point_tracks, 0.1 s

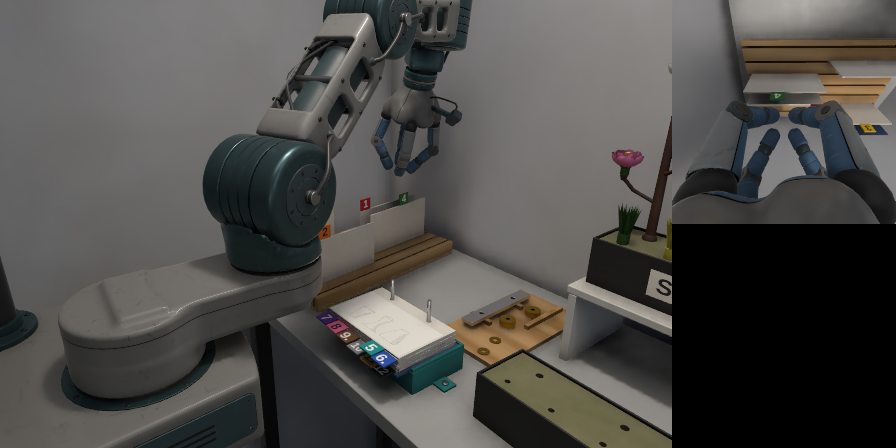R 129 -121 1036, -14 83 54, -98 -17 1, 24, tips 0 -22 157, 22 0 157, 0 22 158, -22 0 157. Base. Camera 471, -2 -93 -37
0: (412.4, 105.0, 0.972)
1: (410.1, 164.2, 1.036)
2: (388.3, 160.4, 1.036)
3: (0.000, -0.022, 0.157)
4: (0.022, 0.000, 0.157)
5: (0.000, 0.022, 0.158)
6: (-0.022, 0.000, 0.157)
base: (0.000, 0.000, 0.000)

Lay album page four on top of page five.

0: (411.3, 108.4, 0.979)
1: (410.9, 167.7, 1.040)
2: (389.1, 164.4, 1.041)
